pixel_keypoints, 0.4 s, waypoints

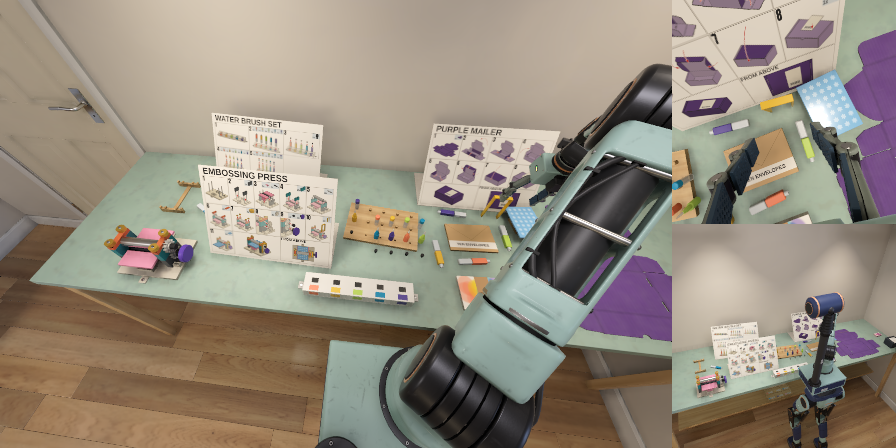R 577 -81 785, 6 37 93, 98 15 -12, 77. Base. Head 6 53. Camera 755, 0 -60 -80

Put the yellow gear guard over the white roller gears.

R709429498665457498698463498 B549497500
